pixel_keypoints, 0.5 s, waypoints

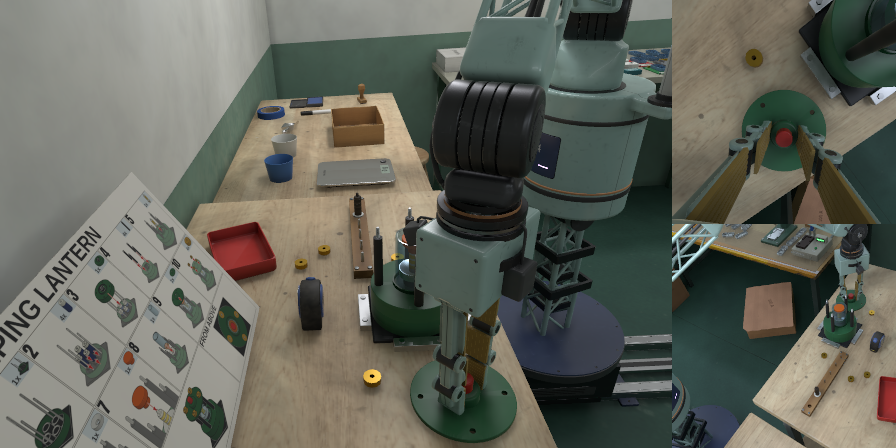R 165 203 621, 6 87 49, 70 -39 60, 41. Base. Camera 525, -6 -87 -49

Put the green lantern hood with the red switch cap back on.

R640515410619661421642628416 B500500500
